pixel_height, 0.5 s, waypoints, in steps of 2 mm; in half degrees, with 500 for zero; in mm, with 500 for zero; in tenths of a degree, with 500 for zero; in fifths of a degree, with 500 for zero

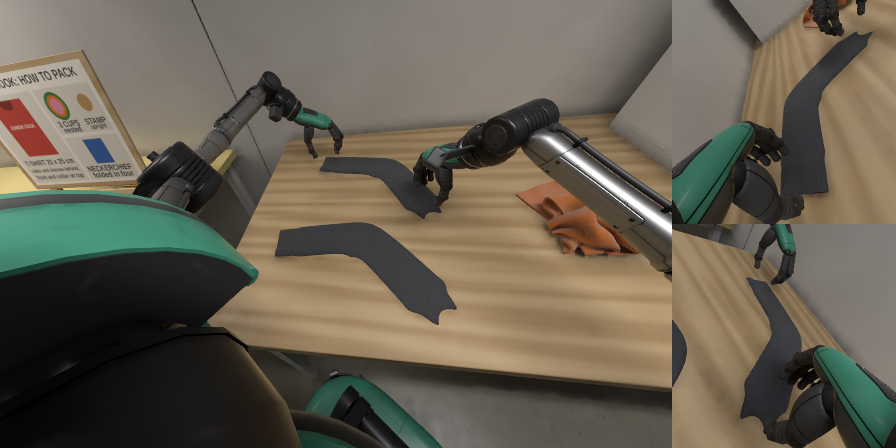R 159 354 388, -2 100 5, -32 -6 95, 53, tips 15 13 124, 21 80 126, 4 81 125, -12 82 122, -28 83 109. L -85 360 620, 5 100 0, -99 5 -11, 52, tips 15 -13 124, 21 -80 125, 4 -80 125, -12 -81 122, -28 -83 109. Base. Head 42 39. Camera 1209, -11 74 66, 99 15 0

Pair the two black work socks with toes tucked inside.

R426205407500499500501t500500500i500500500m500500500r500500500l500500500 L327163406500499500499t500499500i500500499m500500500r500500500l500500500
